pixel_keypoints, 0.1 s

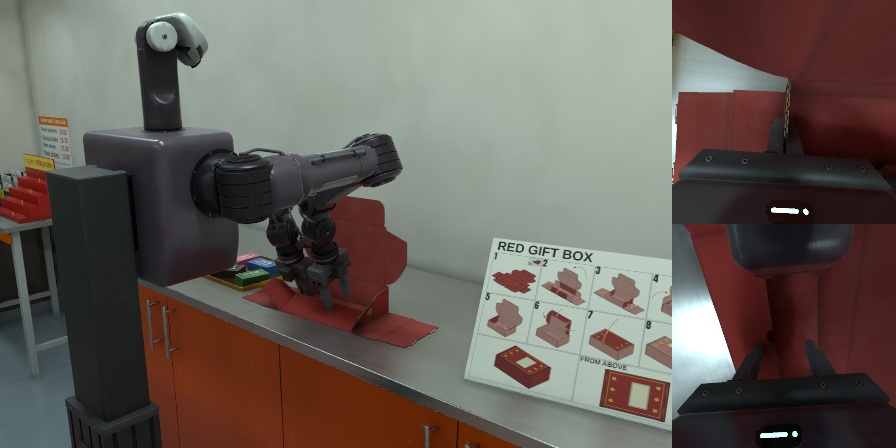R 4 191 1646, 22 86 46, 61 -49 62, 59. L -81 193 1765, 28 82 50, 74 14 -66, 3. Base. Camera 620, -2 -97 -24

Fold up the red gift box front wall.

R491558502492629502512601504 L455560501471611502467610499 B500500500
